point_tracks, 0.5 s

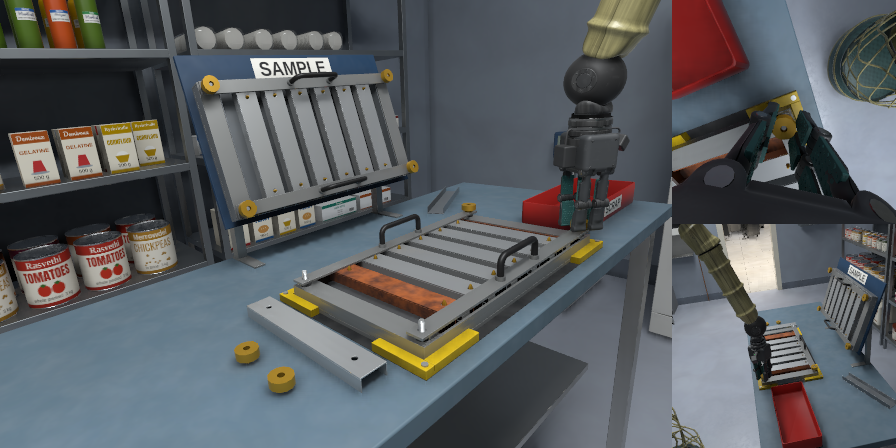R 431 -11 737, 8 95 29, 5 29 -96, 25. Base. Camera 295, -8 -95 -29
0: (586.4, 148.1, 0.702)
1: (572.0, 213.1, 0.759)
2: (587.6, 220.2, 0.716)
base: (0.000, 0.000, 0.000)

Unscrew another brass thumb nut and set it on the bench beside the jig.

0: (586.3, 147.6, 0.703)
1: (567.9, 214.7, 0.750)
2: (591.5, 217.6, 0.725)
